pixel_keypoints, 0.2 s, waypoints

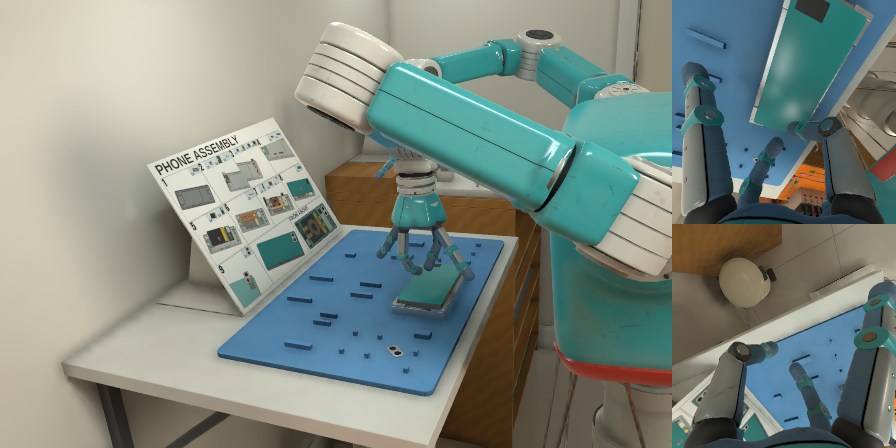R 189 -99 1286, 9 94 33, -9 34 -94, 22, tips 0 -18 123, 96 0 108, 0 18 123, -96 0 109. L 138 72 963, 10 96 27, 75 -25 62, 10, tips 0 14 119, 92 0 112, 0 -10 118, -92 0 112. Base. Camera 480, -9 -94 -33

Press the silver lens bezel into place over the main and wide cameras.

R584347500t500500500i500500500m500499500r500500500 L576462486589562500575579477t500508503i503500497m500488505r497500497 B500500500
